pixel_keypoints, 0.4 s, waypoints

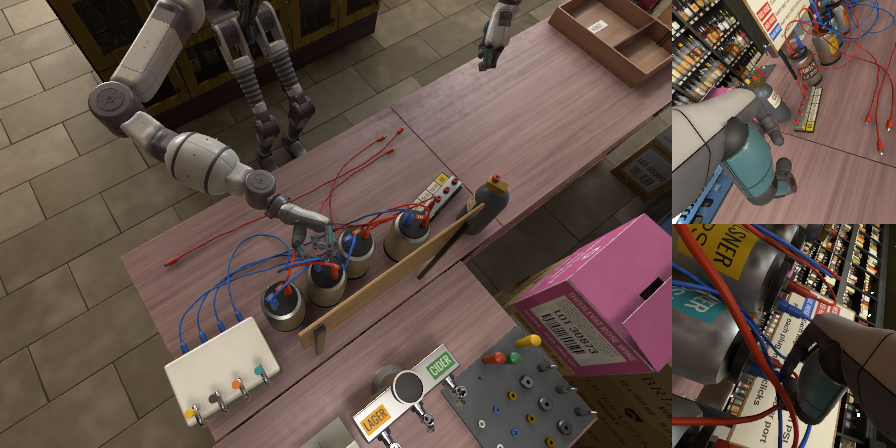R -39 101 966, 22 94 -27, 98 -21 6, 0, tips 18 47 133, 28 65 136, 9 56 79. L 457 -507 1188, -4 41 91, 11 -91 41, 11, tips 24 -36 133, 26 -80 135, 9 -55 93. Base. Camera 1184, 4 -40 -91

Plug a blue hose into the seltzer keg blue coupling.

R474488500478555500489552501t506489500i498515499m500497512 L660209500643255498643263502t500500500i500500500m499500499 B500500500
